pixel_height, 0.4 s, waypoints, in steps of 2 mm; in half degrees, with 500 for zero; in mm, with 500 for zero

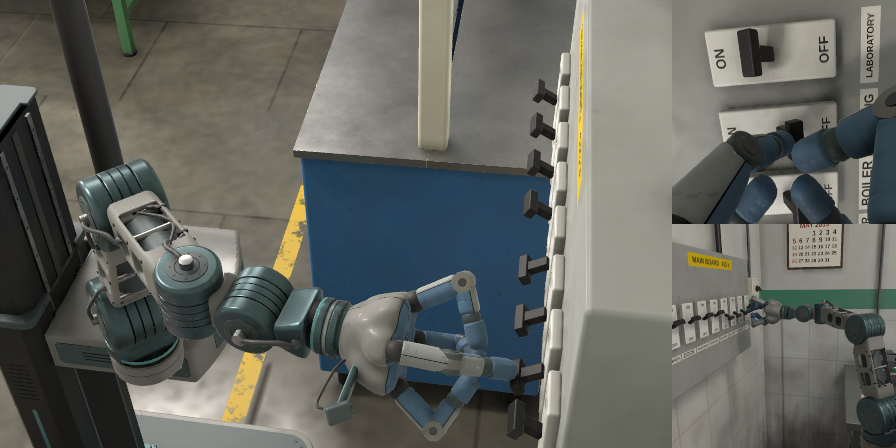R 123 759 635, 94 0 -34, 26 64 72, 3, tips 0 -1 158, 21 0 124, 0 21 125, -21 0 124. Camera 2083, -3 66 75, 100 5 0

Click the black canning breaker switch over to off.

R440363660502500502497t500502499i500500500m500500500r500500500
